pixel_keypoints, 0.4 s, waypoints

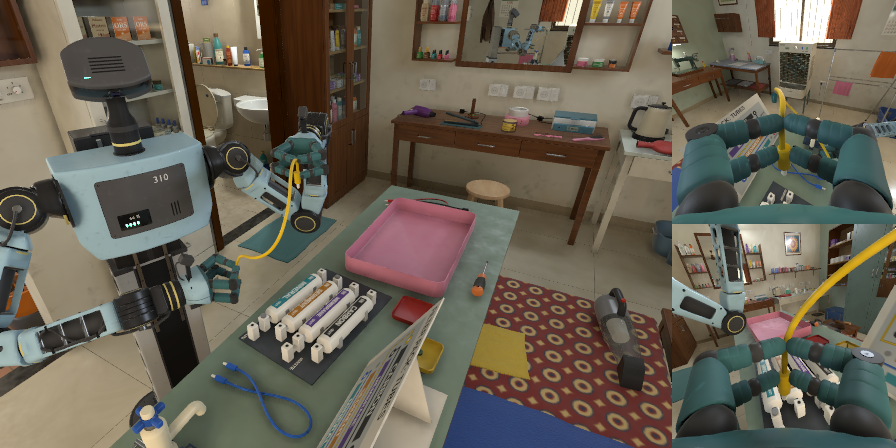R -212 104 875, 82 -28 51, 58 49 -66, 0, tips 19 -6 109, 19 9 109, -19 12 109, -19 -11 109. L -85 -108 804, -13 62 -77, -99 -6 12, 0, tips 19 7 109, 19 -8 108, -19 -12 109, -19 12 108. Base. Camera 764, -1 -87 -49

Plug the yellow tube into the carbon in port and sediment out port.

R386589530430553538434559539t500507494i500490493m500490494r500510493 L508445605504487614512487616t500495495i500508494m500509495r500491495 B500500500
